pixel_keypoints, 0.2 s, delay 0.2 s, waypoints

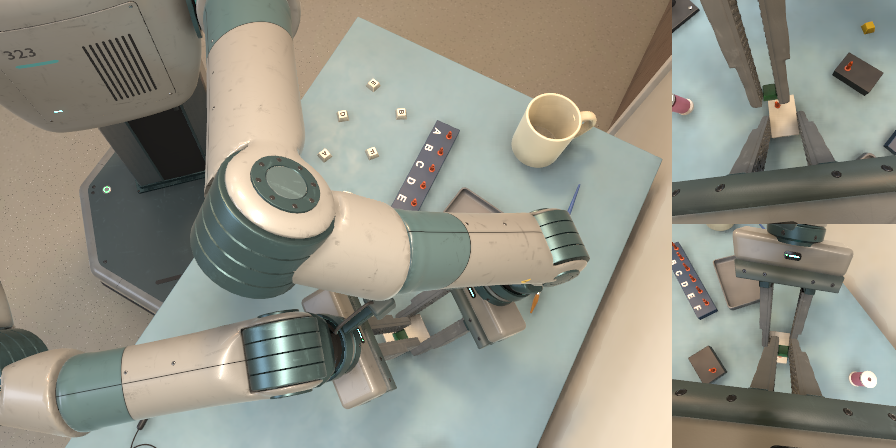R 87 143 814, 53 8 85, 38 87 -32, 17. L 110 150 881, -47 48 74, -38 -87 32, 40. Camera 895, 0 -34 -94

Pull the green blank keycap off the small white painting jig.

R521673494564651492571673498 L629607499574648493580667507
